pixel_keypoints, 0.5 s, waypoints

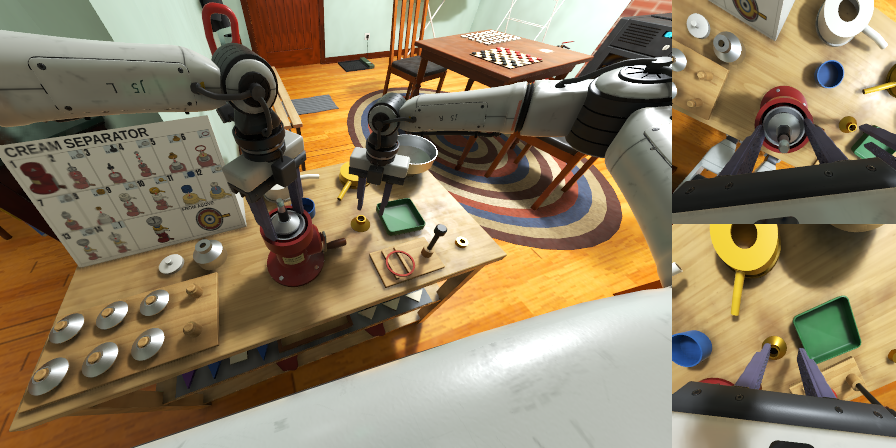R 98 -47 627, 0 62 79, 95 26 -20, 50. L -107 -8 466, 0 62 78, 56 -65 51, 73. Base. Head -15 52. Camera 520, 0 -62 -78

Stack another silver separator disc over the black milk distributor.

R540423500 L410358303 B500500500
